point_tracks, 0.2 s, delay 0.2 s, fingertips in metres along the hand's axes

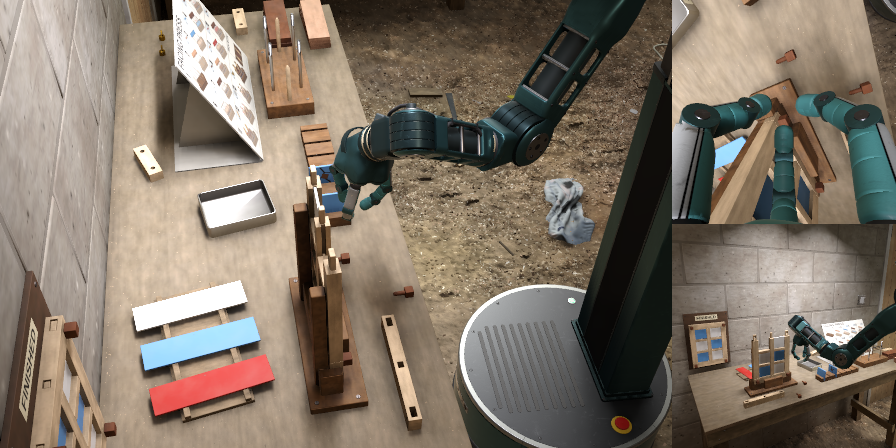R 30 -35 1401, -16 62 77, 67 64 -38, 26, tips 0 -22 153, 18 11 152, -18 10 152. Base. Camera 1926, -2 -72 -70
0: (364.8, 155.3, 1.309)
1: (343.3, 194.4, 1.410)
2: (361.0, 210.9, 1.392)
3 thumb: (0.000, -0.022, 0.153)
4 index: (0.018, 0.011, 0.152)
5 middle: (-0.018, 0.010, 0.152)
base: (0.000, 0.000, 0.000)

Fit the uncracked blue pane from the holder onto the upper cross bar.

0: (342.2, 144.2, 1.404)
1: (334.3, 181.1, 1.510)
2: (343.1, 198.6, 1.484)
3 thumb: (0.000, -0.021, 0.153)
4 index: (0.018, 0.010, 0.152)
